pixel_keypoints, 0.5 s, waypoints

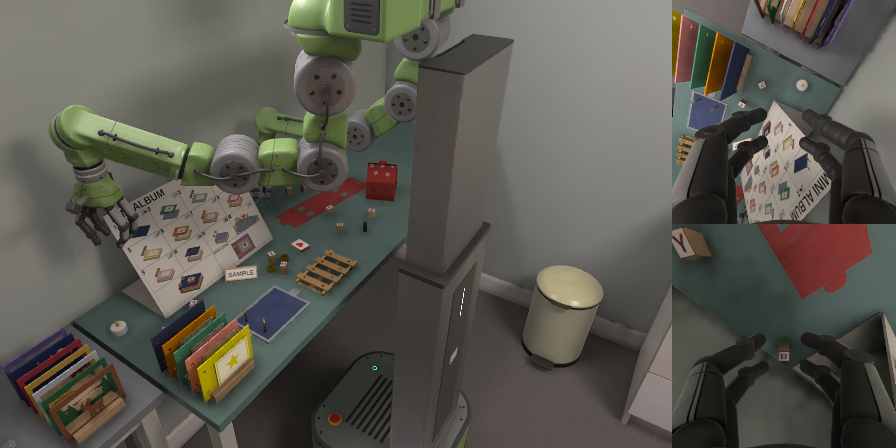R -251 -102 1653, -18 83 52, 21 55 -81, 38, tips 18 -27 147, 18 27 146, -18 27 146, -18 -27 146. L -490 27 1098, 2 82 57, -98 -9 18, 38, tips 18 27 147, 18 -27 147, -18 -27 147, -18 27 147. Base. Camera 925, -2 -83 -56

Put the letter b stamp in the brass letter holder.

R420418509417460504417470512t500510498i500489498m500489498r500511498 L262446500265515501290519499t500500500i500500500m500500500r500500500 B500500500
